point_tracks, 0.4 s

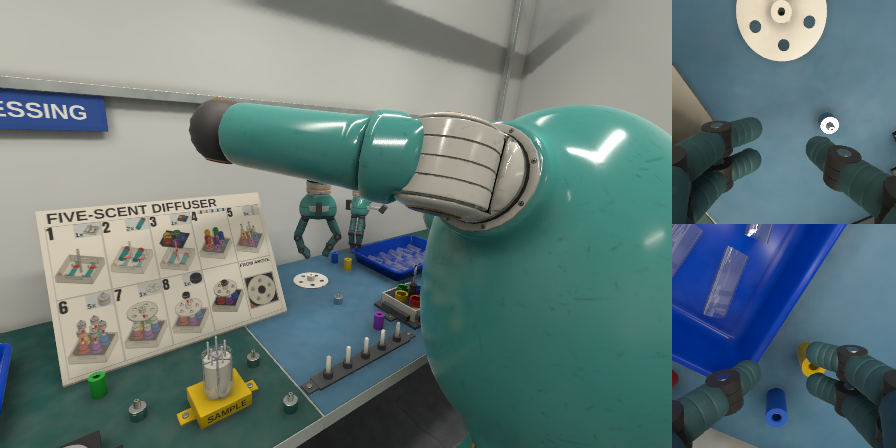R 69 58 1050, -6 97 23, -28 20 -94, 29, tips 0 -24 145, 12 22 146, -12 22 146. L -49 67 833, -5 95 30, 99 2 11, 28, tips 0 23 145, 12 -22 147, -12 -23 147. Base. Camera 436, 5 -96 -28
0: (359.7, 204.0, 1.023)
1: (358.4, 239.4, 1.073)
2: (355.0, 243.3, 1.027)
3: (0.000, -0.024, 0.145)
4: (0.012, 0.022, 0.146)
5: (-0.012, 0.022, 0.146)
10: (317.1, 203.4, 0.797)
11: (325.1, 250.0, 0.835)
12: (305.8, 249.8, 0.830)
13: (0.000, 0.023, 0.145)
14: (0.012, -0.022, 0.147)
15: (-0.012, -0.023, 0.147)
base: (0.000, 0.000, 0.000)

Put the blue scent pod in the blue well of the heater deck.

0: (342.5, 205.8, 1.048)
1: (341.8, 240.4, 1.098)
2: (337.8, 244.2, 1.051)
3: (0.000, -0.025, 0.146)
10: (317.0, 203.5, 0.798)
11: (325.0, 250.0, 0.836)
12: (305.7, 249.8, 0.831)
13: (0.000, 0.024, 0.145)
